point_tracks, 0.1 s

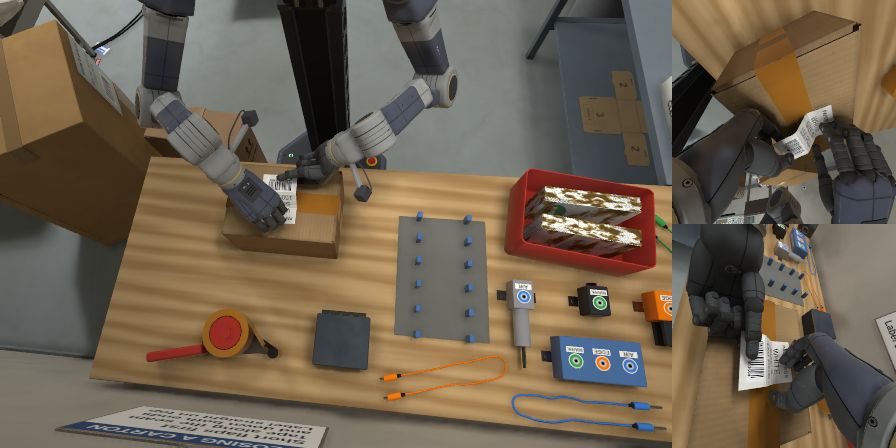R -153 -39 822, -8 23 97, 80 59 -8, 44, tips 15 17 124, 21 75 125, 4 76 125, -12 77 121, -27 79 110. L -113 -100 821, -98 17 13, -15 -14 -98, 0, tips 15 -37 124, 17 -56 125, 6 -44 67, -10 -42 60, -21 -40 55. Base. Camera 926, -5 -32 -94
0: (259.2, 188.0, 0.706)
1: (254.5, 196.8, 0.825)
2: (277.1, 213.8, 0.820)
3: (0.015, 0.017, 0.124)
4: (0.021, 0.075, 0.125)
5: (0.004, 0.076, 0.125)
6: (-0.012, 0.077, 0.121)
7: (-0.027, 0.079, 0.110)
10: (336.8, 167.7, 0.806)
11: (282.3, 176.6, 0.811)
12: (284.9, 179.0, 0.831)
13: (0.015, -0.037, 0.124)
14: (0.017, -0.056, 0.125)
15: (0.006, -0.044, 0.067)
16: (-0.010, -0.042, 0.060)
17: (-0.021, -0.040, 0.055)
base: (0.000, 0.000, 0.000)

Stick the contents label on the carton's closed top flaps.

0: (259.7, 189.1, 0.709)
1: (254.1, 197.1, 0.827)
2: (277.4, 214.8, 0.823)
4: (0.021, 0.079, 0.126)
10: (337.4, 164.1, 0.808)
11: (282.5, 172.5, 0.809)
12: (286.1, 175.9, 0.837)
13: (0.015, -0.031, 0.124)
14: (0.015, -0.065, 0.125)
15: (0.006, -0.044, 0.069)
16: (-0.010, -0.041, 0.062)
17: (-0.021, -0.039, 0.057)
